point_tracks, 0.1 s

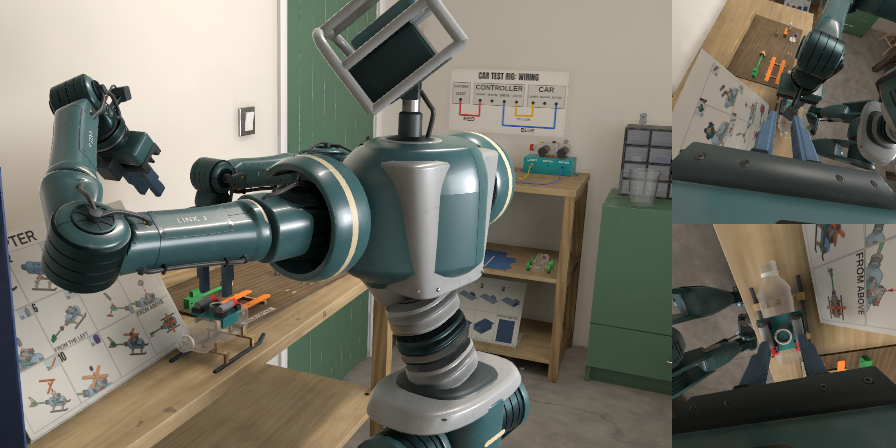R -221 117 1340, -1 97 24, -90 -12 43, 39. L -306 -61 1197, 29 54 79, 90 12 -41, 21. Base. Camera 1423, 2 -97 -24
0: (212.9, 223.2, 1.311)
1: (228.1, 289.1, 1.328)
2: (201.5, 284.1, 1.353)
10: (109.8, 139.4, 1.102)
11: (158.6, 187.2, 1.189)
12: (138.7, 184.7, 1.205)
base: (0.000, 0.000, 0.000)

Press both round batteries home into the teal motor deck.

0: (213.5, 228.4, 1.313)
1: (228.2, 294.3, 1.329)
2: (201.7, 289.0, 1.354)
10: (109.8, 139.4, 1.103)
11: (158.6, 187.2, 1.189)
12: (138.7, 184.7, 1.206)
